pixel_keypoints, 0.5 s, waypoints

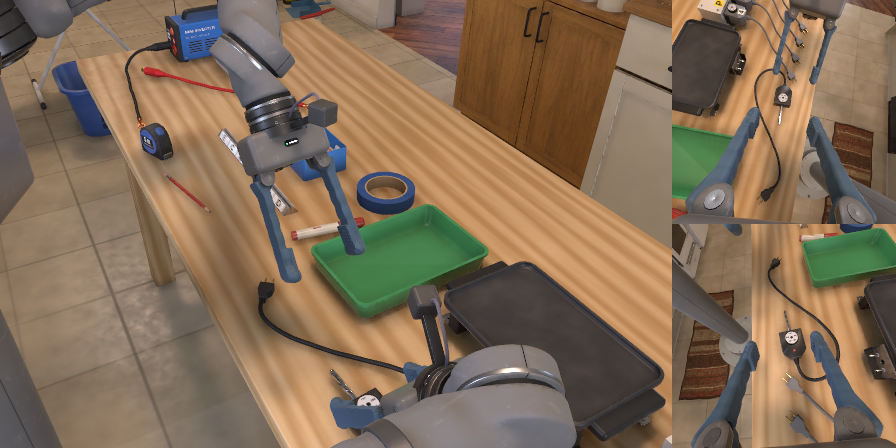R 50 192 699, -33 21 92, 87 -32 38, 82. L -17 39 751, 32 94 10, -83 33 -45, 76. Camera 688, 0 -80 -60

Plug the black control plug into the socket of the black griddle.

R612743529521783514591723522 L452406501451568500517526500
